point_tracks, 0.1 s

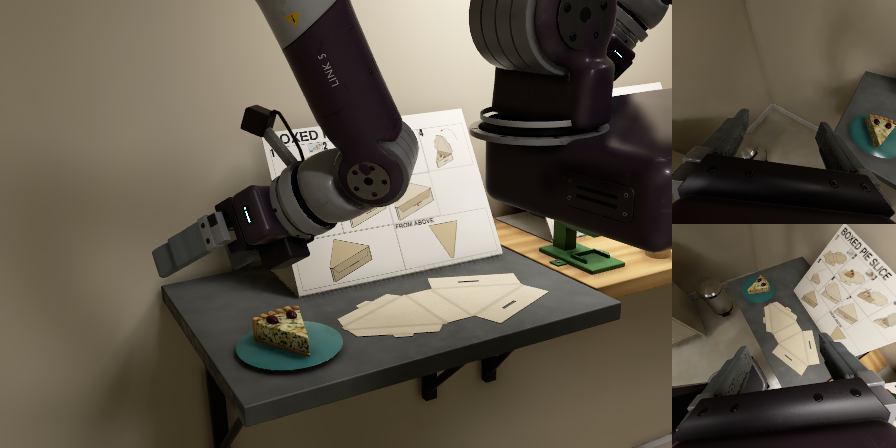R 304 -176 1086, -63 69 36, -6 -51 86, 94. L -133 33 772, -76 39 52, 56 -3 83, 94. Base. Camera 522, -5 -95 -31
0: (611.1, 34.9, 1.042)
1: (559.6, 115.2, 1.037)
2: (535.8, 85.9, 1.135)
10: (289.5, 207.6, 0.709)
11: (240.8, 251.9, 0.819)
12: (162.2, 259.3, 0.724)
base: (0.000, 0.000, 0.000)

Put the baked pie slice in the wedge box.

0: (611.8, 35.0, 1.043)
1: (560.3, 115.2, 1.038)
2: (536.4, 85.9, 1.136)
10: (290.8, 207.1, 0.710)
11: (241.8, 251.3, 0.819)
12: (163.4, 258.4, 0.725)
base: (0.028, 0.028, 0.000)
